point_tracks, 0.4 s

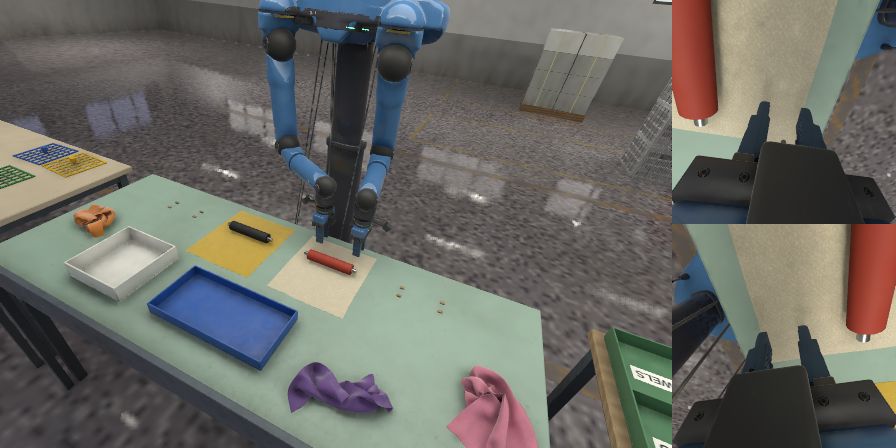R -54 50 1272, -8 81 58, -42 50 -76, 33. L 85 98 1230, -8 81 58, 42 -50 75, 33. Base. Camera 824, 8 -81 -58
0: (323.1, 210.2, 1.202)
1: (324.3, 232.2, 1.292)
2: (318.1, 239.4, 1.252)
10: (361.6, 223.2, 1.160)
11: (360.1, 245.0, 1.250)
12: (354.9, 252.9, 1.210)
base: (0.000, 0.000, 0.000)

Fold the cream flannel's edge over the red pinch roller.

0: (321.5, 215.0, 1.220)
1: (322.8, 236.5, 1.309)
2: (316.7, 243.6, 1.270)
10: (363.4, 229.2, 1.168)
11: (362.0, 250.5, 1.258)
12: (356.8, 258.5, 1.218)
